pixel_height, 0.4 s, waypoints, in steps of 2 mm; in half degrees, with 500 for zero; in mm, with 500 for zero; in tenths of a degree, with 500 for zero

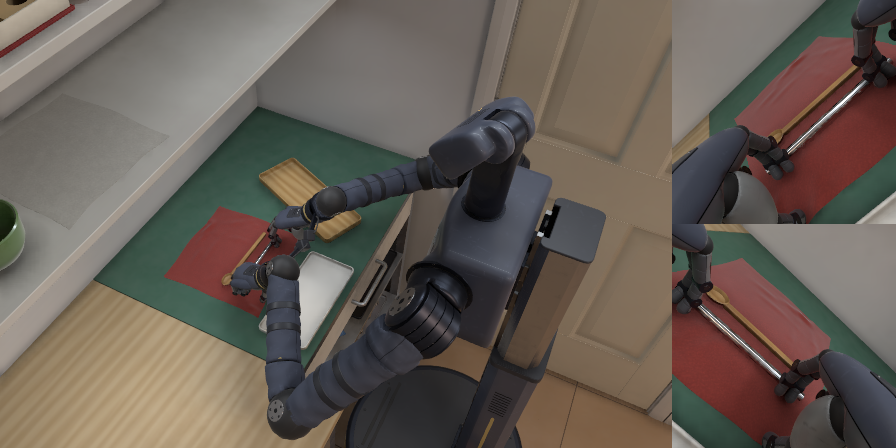R -105 1288 1081, -6 100 1, -95 -6 32, 38, tips 15 19 124, 24 73 125, 6 73 125, -10 40 66, -21 38 60. L -181 1289 925, -4 100 4, 82 6 -57, 38, tips 14 -18 124, 24 -72 126, 6 -72 125, -9 -40 65, -22 -39 59. Base. Camera 2105, 1 74 67, 100 -2 0

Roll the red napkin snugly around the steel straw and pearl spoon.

R285243408500500500488t500506500i500494500m500492500r500501500l500500500 L251291407500500500480t501499500i500510500m500508500r500500500l500500500 B500500500
